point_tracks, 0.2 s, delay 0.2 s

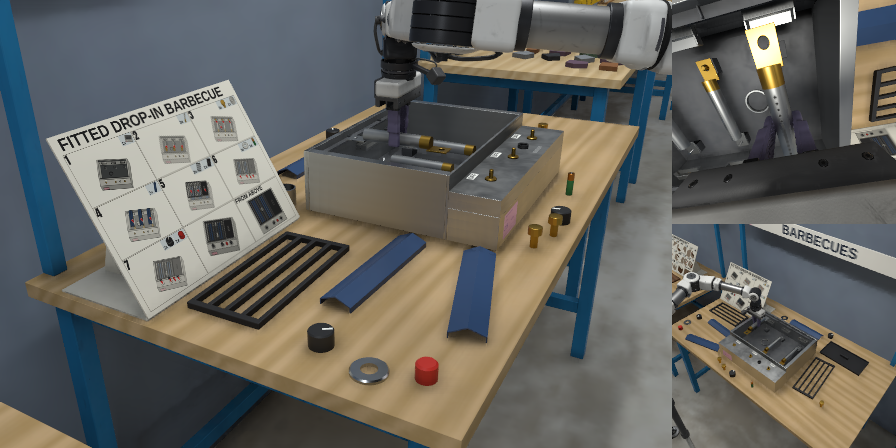R 121 -168 1298, 2 91 42, -48 38 -79, 24. Base. Camera 543, -2 -91 -42
0: (398.0, 75.6, 1.248)
1: (401.3, 133.9, 1.316)
2: (392.2, 140.1, 1.281)
base: (0.000, 0.000, 0.000)

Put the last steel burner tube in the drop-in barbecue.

0: (394.8, 104.2, 1.267)
1: (395.7, 162.0, 1.326)
2: (391.3, 165.1, 1.310)
